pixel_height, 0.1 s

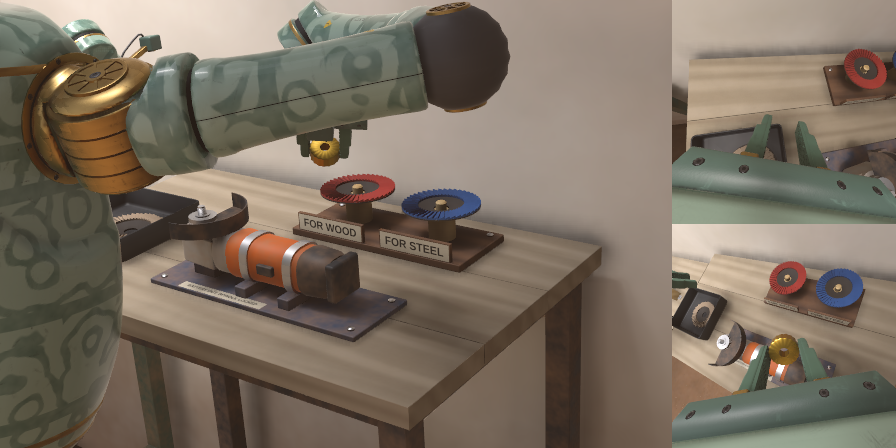R -46 434 1331, -3 79 62, 99 9 -7, 39. L -281 501 1617, 51 79 34, 55 1 -84, 34. Base. Camera 645, -3 38 93, 100 7 0

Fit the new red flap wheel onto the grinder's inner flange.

R324145212500500500490 L209136150500503500500 B500500500
